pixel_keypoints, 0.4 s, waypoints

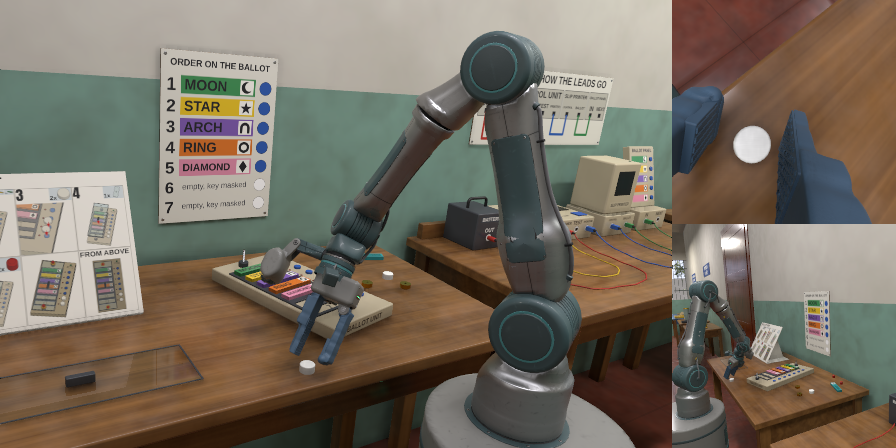R -64 221 1033, -41 89 -22, -88 -32 36, 41. Base. Camera 551, 10 -95 -28

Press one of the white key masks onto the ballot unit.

R489611507474712507448692505 B500500500
